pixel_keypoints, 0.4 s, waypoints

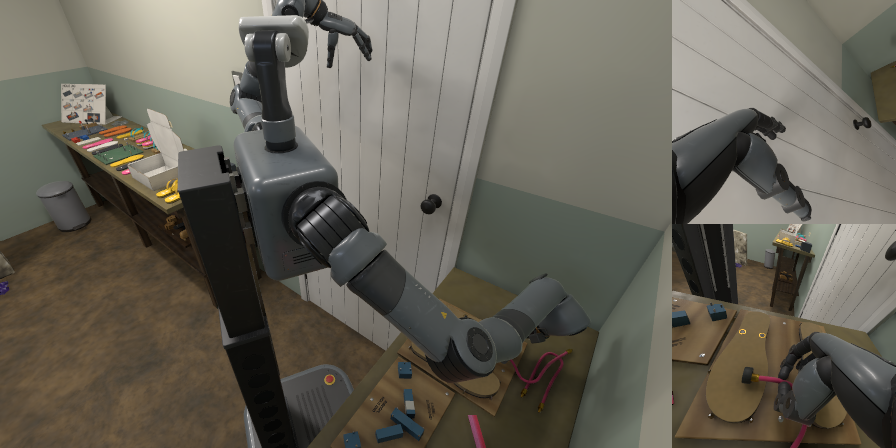R 405 343 887, -19 92 33, -52 -38 76, 0, tips 18 35 108, 24 53 110, 6 45 63, -14 43 56. L 38 -495 1018, 22 61 76, -98 16 15, 96, tips 17 13 122, 29 -106 123, 6 -107 125, -18 -107 121. Base. Camera 848, -3 -81 -58

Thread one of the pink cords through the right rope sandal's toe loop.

R664649476652708487645699487t501507496i500492495m500500500r500499501 L504189500 B500500500
